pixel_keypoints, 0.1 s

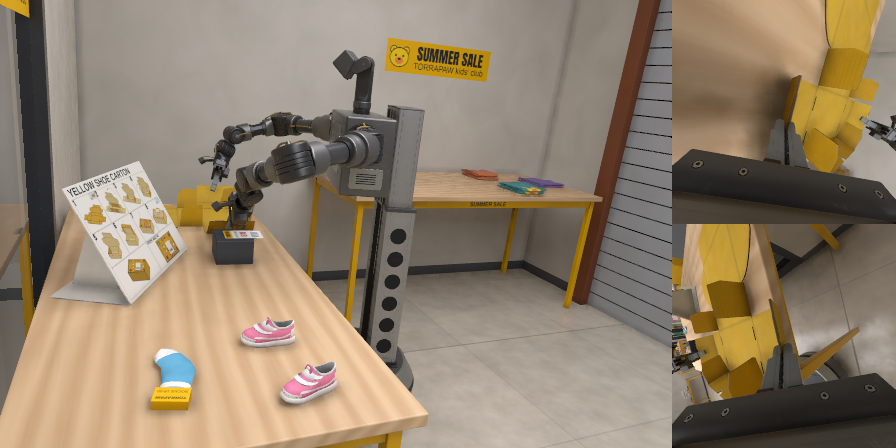R -529 -150 2216, -14 88 -46, -31 40 86, 2. L -363 2 1749, -45 50 74, -17 -86 48, 2. Base. Camera 550, 9 -96 -27

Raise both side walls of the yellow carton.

R384411497377445501377446496 L404469502393495500393500502 B500500500
